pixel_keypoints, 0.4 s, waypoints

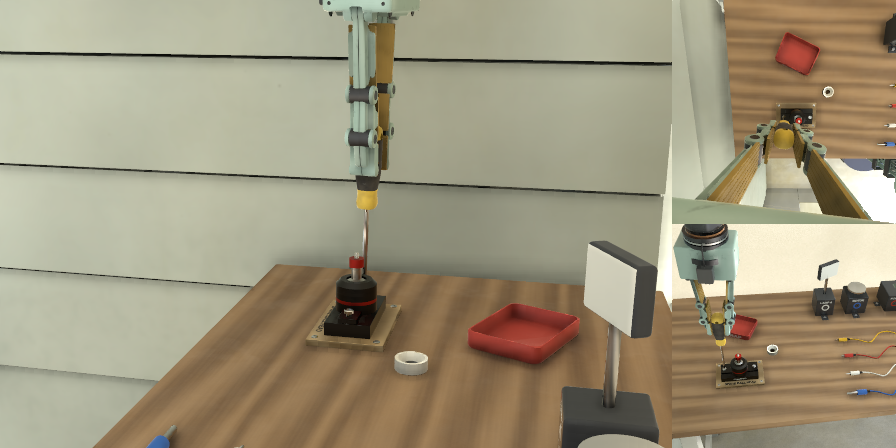R 40 -86 1040, -1 97 25, -35 23 -91, 30. Camera 1234, 0 -97 -25

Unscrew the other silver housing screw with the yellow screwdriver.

R534187488542340482523346494
